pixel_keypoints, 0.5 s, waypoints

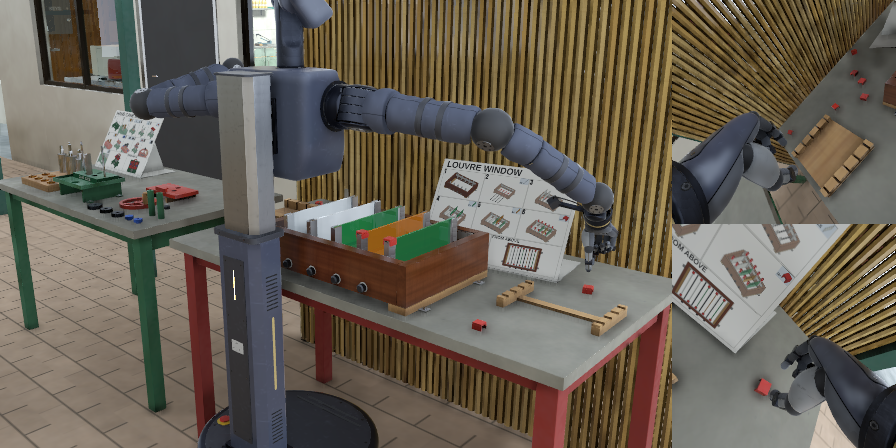R 643 99 1780, 1 96 28, 48 -25 84, 22, tips 15 21 124, 15 72 125, 7 44 74, -10 40 66, -22 39 59. L -231 -324 2358, 1 96 28, -86 15 -48, 20, tips 15 -22 124, 15 -72 125, 6 -43 74, -10 -40 66, -21 -39 59. Base. Camera 683, -1 -96 -28

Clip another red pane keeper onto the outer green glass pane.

R754525508748596507751587510t500500500i500500499m500500500r500500499l501500499 L429301499424356498438354500t500500500i500501500m500500500r500500500l500500500 B499500500
